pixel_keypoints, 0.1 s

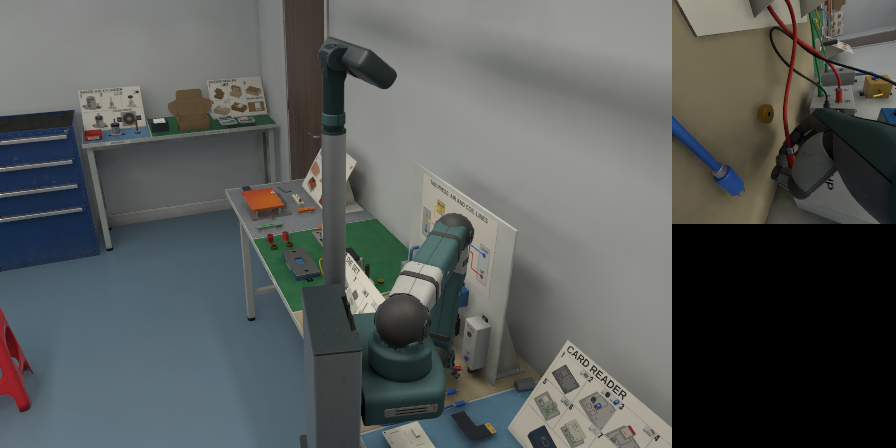R 368 455 1775, 62 65 45, -22 -40 89, 0, tips 18 38 107, 19 51 107, 7 44 64. Base. Camera 2063, 0 -90 -44

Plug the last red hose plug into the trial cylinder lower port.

R598691506619728505617722505t502511493i503492495m500500502 B500500500
